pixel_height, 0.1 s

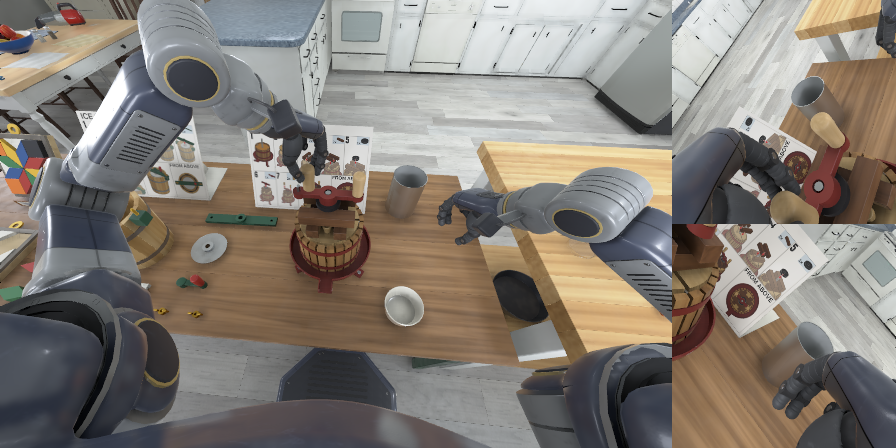R 256 408 275, 0 100 0, -28 0 96, 38, tips 15 20 124, 23 73 125, 6 73 126, -10 40 66, -22 39 59. L -53 287 327, 1 100 0, -67 0 -74, 19, tips 14 -28 124, 24 -61 126, 6 -62 125, -10 -43 56, -22 -42 51. Base. Head 5 54. Camera 670, 0 81 58, 100 0 0

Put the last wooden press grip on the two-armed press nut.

R452229262500500500501t500500500i500500500m500500500r500500499l500499500 L295162384500494501485t504477493i498513496m500509496r500500500l500500500 E499500
